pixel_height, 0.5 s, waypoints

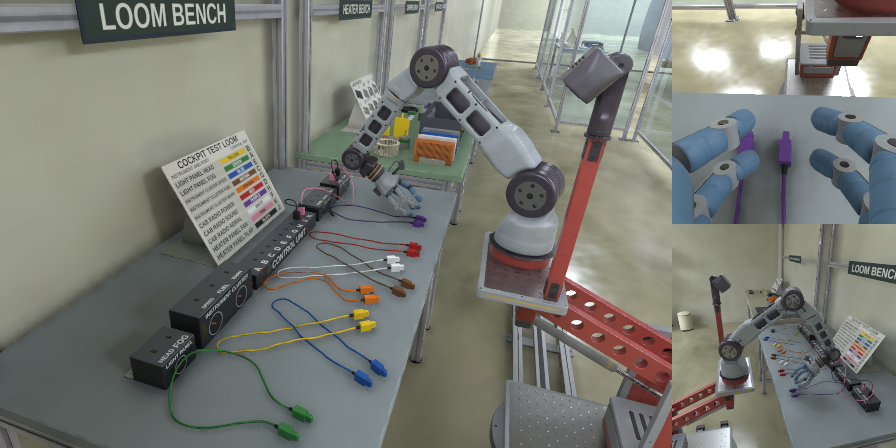R 281 606 1401, 79 58 -22, -27 0 -96, 41, tips 18 -29 146, 18 28 147, -18 28 147, -18 -28 147. Base. Camera 679, 2 44 90, 100 -4 0

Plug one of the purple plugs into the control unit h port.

R412217028500507499476t500513500i500487500m500486500r500514500
